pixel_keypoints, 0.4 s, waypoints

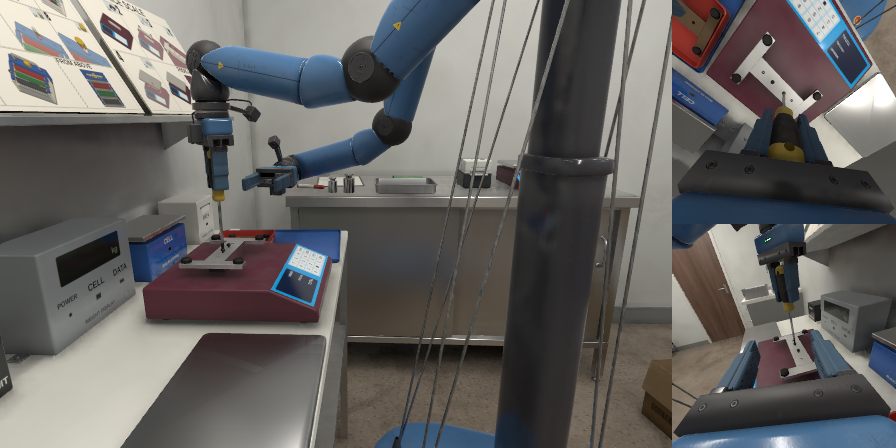R -176 -93 984, -24 30 -92, -97 -5 24, 70. L -233 -81 818, 1 97 25, 51 20 -83, 32. Base. Camera 363, -1 -97 -25

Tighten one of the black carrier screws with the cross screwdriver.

R444426500 L376346500378441515384438484 B500500500
